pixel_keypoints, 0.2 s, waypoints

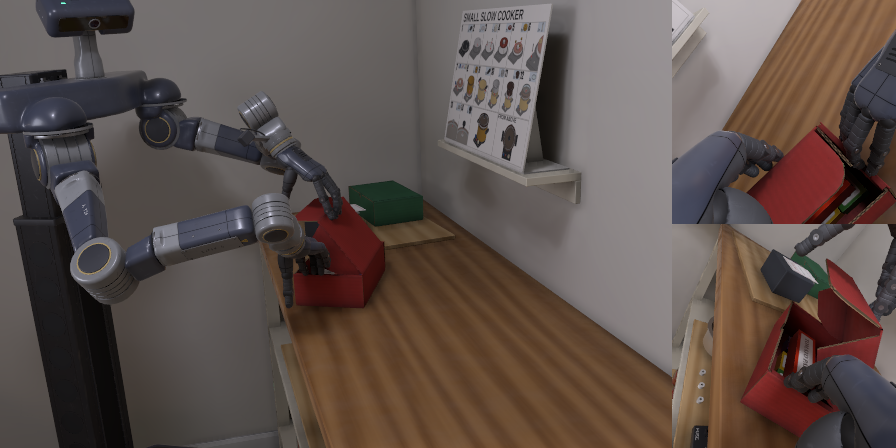R -73 121 1374, 8 89 46, 28 -46 84, 96, tips 15 -12 123, 21 104 125, 4 110 125, -12 105 122, -28 104 102. L -61 -26 1477, 3 96 29, -91 -9 40, 96, tips 15 12 123, 21 -107 124, 4 -107 125, -13 -107 121, -27 -104 103. Base. Camera 1421, -6 -96 -28

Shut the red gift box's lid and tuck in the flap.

R457517503453619500471578498t500501500i500496501m500483503r500498500l500500500 L468397500447477500496484500t500498501i500504502m500504500r500503500l500501501 B500500500
